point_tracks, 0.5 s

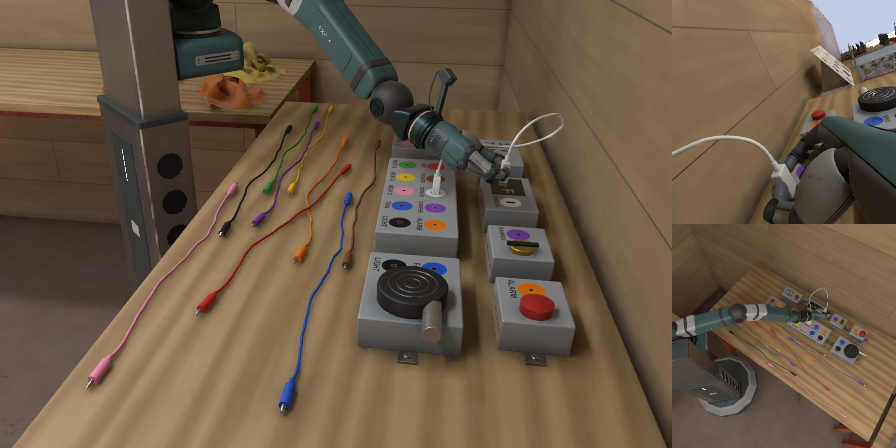R 271 -80 955, 91 42 6, -15 45 -88, 6, tips 17 32 106, 18 61 108, 7 45 63. Base. Camera 481, 0 -89 -46
0: (439.6, 138.5, 0.949)
1: (507.9, 168.3, 0.967)
2: (509.4, 174.6, 0.944)
3: (0.017, 0.032, 0.106)
4: (0.018, 0.061, 0.108)
5: (0.007, 0.045, 0.063)
base: (0.000, 0.000, 0.000)

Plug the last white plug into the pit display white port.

0: (448.9, 137.2, 0.957)
1: (514.3, 169.0, 0.979)
2: (515.9, 174.1, 0.961)
3: (0.017, 0.036, 0.104)
4: (0.018, 0.058, 0.106)
5: (0.007, 0.045, 0.064)
